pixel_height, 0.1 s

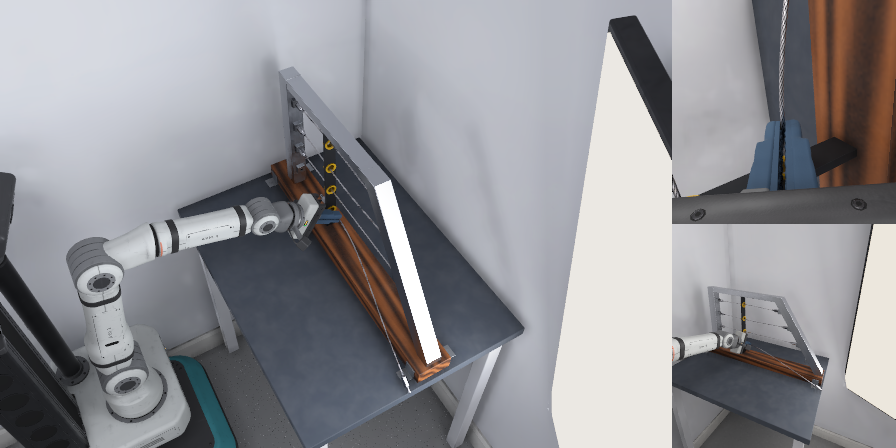R -9 1218 1029, 76 50 41, -45 87 -23, 2. Base. Camera 1322, 0 77 64, 100 1 0

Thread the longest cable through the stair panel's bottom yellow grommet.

R332213103500500500498
